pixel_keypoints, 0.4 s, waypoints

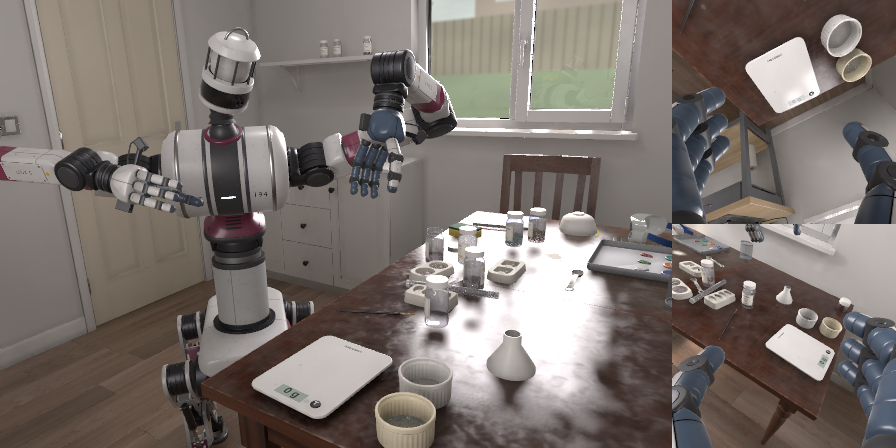R -307 -51 1019, 95 27 -13, -12 -5 -99, 99, tips 0 -61 145, 23 56 146, 0 56 146, -23 56 146. L 80 -74 982, -14 99 -6, 38 0 -92, 99, tips 0 61 146, 23 -56 147, 0 -56 147, -23 -56 147. Camera 1284, -4 -96 -27

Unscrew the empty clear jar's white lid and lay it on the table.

R324472470388500472372492479t500503501i500494500m500494500r500494500 L568392512572485543556477526t500488499i500511500m500511500r500511500
